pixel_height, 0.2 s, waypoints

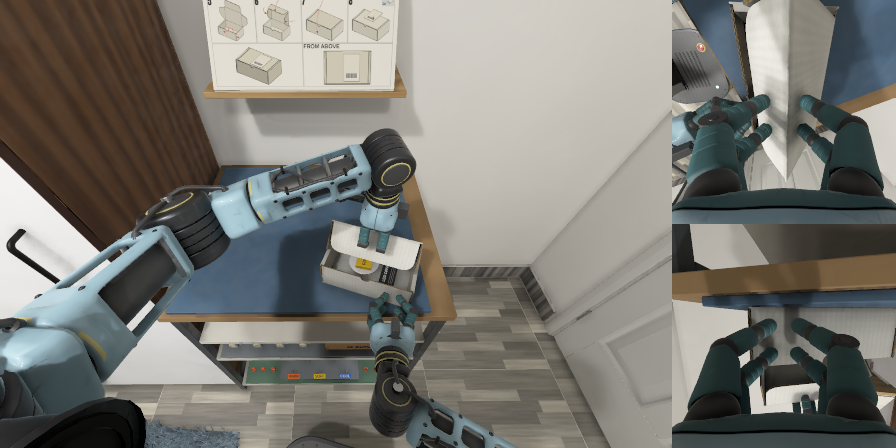R 124 594 288, 16 36 92, -98 0 17, 14, tips 18 -15 131, 19 15 131, -19 15 131, -19 -15 131. L 87 467 383, 5 99 14, 33 -14 93, 29, tips 18 23 130, 19 -22 130, -19 -21 130, -19 23 130. Base. Head 14 48. Camera 647, 0 74 67, 100 0 0

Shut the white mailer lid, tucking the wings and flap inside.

R390304053500500500501t500500500i500500500m500500500r500499500 L375239172510500496484t500497499i500503499m500502500r500495499
